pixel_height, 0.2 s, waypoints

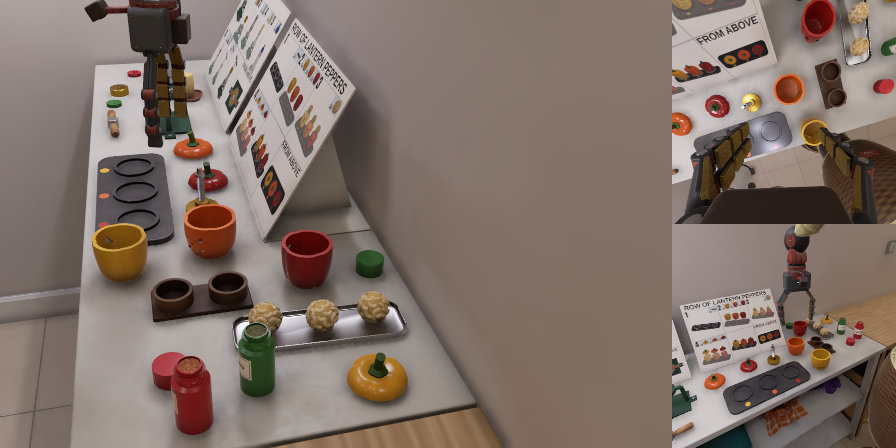R -245 413 956, -1 100 0, -1 0 -100, 105. Camera 630, 2 52 85, 100 -4 0

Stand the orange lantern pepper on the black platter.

R186149180500524499493
